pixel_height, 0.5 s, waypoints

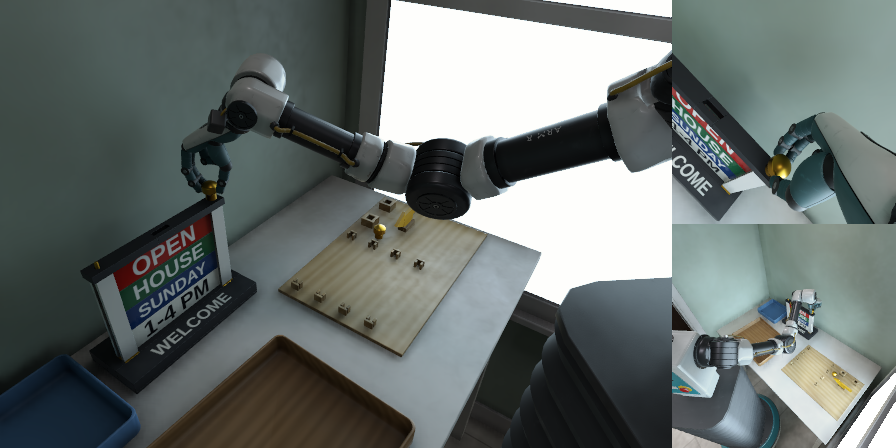R -212 440 724, 1 100 0, -95 1 32, 20, tips 14 29 123, 24 65 125, 5 64 124, -10 40 62, -21 39 56. Base. Camera 698, 2 58 81, 100 -3 0

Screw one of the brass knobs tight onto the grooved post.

R209185258501617500486t503517495i498491498m500493498r500500495l500501497 B500500500
